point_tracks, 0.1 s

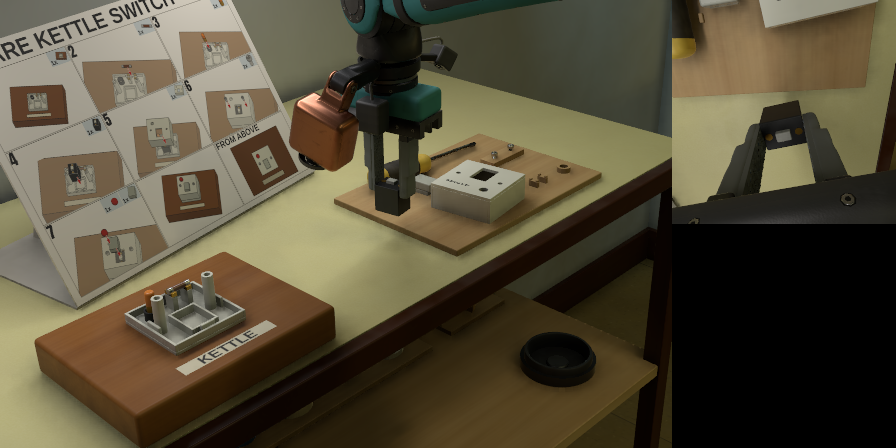R 65 -49 1191, 5 89 46, 80 24 -55, 33. Camera 577, -5 -89 -46
0: (388.4, 83.9, 1.136)
1: (372.4, 176.4, 1.206)
2: (409.8, 186.4, 1.177)

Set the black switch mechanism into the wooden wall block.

0: (350.4, 81.4, 1.083)
1: (337.6, 178.4, 1.152)
2: (372.4, 188.8, 1.123)
